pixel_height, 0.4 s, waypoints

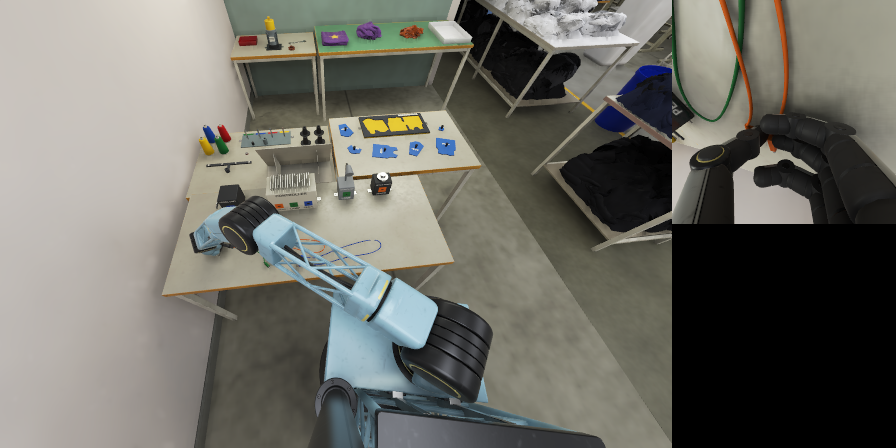R -622 1029 525, -33 86 39, -21 33 -92, 5, tips 0 -33 178, 30 -16 149, 0 -5 166, -30 -22 139. Base. Camera 1042, 0 85 53, 100 0 0

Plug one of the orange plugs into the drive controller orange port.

R214244007499500500495t500524496i500498499m500496498r500500500 B500500500
